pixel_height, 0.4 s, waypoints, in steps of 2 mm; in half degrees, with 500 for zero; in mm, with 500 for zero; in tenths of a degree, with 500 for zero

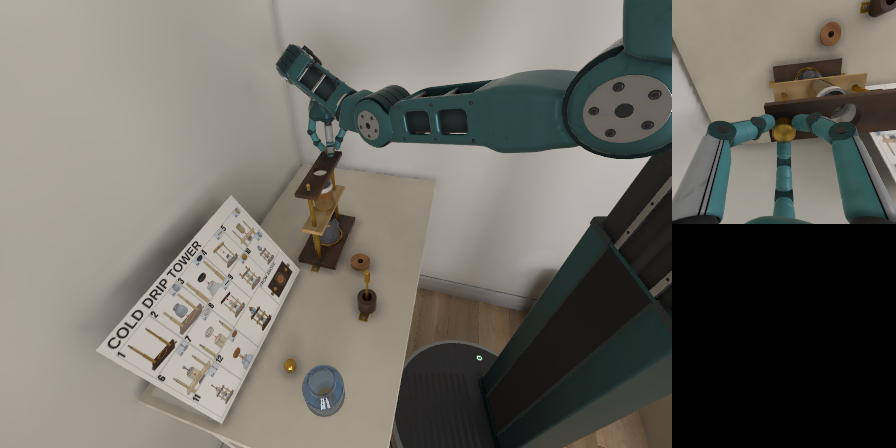R -48 458 774, 0 100 -1, -82 0 -58, 26, tips 0 -22 152, 18 10 152, -19 11 153. Base. Camera 1474, -5 70 71, 100 7 0

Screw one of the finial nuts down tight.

R329147508500410501503t500499500i502501500m498501500 B500500500
